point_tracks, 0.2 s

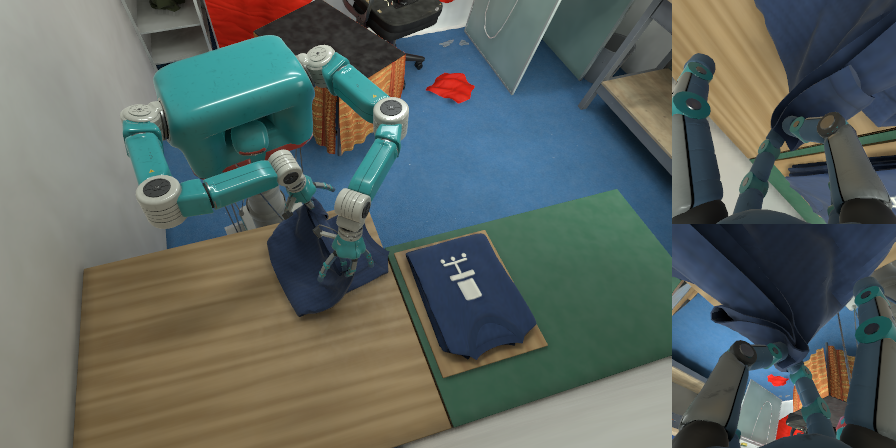R -78 -68 1135, 23 33 91, -42 -81 40, 0, tips 0 -4 121, 75 0 122, 0 7 125, -76 0 122. L 28 128 1020, -5 80 59, -41 -56 72, 0, tips 0 8 120, 75 0 122, 0 -5 124, -75 0 122. Base. Camera 1132, 0 -50 -86
0: (296.0, 183.2, 1.025)
1: (310.4, 203.0, 1.131)
2: (307.8, 197.7, 1.139)
3: (0.000, -0.004, 0.121)
4: (0.075, 0.000, 0.122)
5: (0.000, 0.007, 0.125)
6: (-0.076, 0.000, 0.122)
10: (348.9, 235.5, 0.949)
11: (343.9, 267.9, 1.028)
12: (347.1, 272.7, 1.013)
13: (0.000, 0.008, 0.120)
14: (0.075, 0.000, 0.122)
15: (0.000, -0.005, 0.124)
16: (-0.075, 0.000, 0.122)
base: (0.000, 0.000, 0.000)

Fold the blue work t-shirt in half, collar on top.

0: (299.8, 180.4, 1.029)
1: (314.0, 199.9, 1.135)
2: (311.1, 194.8, 1.143)
3: (0.000, 0.023, 0.097)
5: (0.000, -0.035, 0.076)
10: (355.5, 230.0, 0.955)
11: (350.7, 262.8, 1.034)
12: (354.2, 267.4, 1.019)
13: (0.000, -0.017, 0.099)
15: (0.000, 0.036, 0.076)
16: (-0.076, 0.000, 0.122)
base: (0.001, 0.002, -0.036)
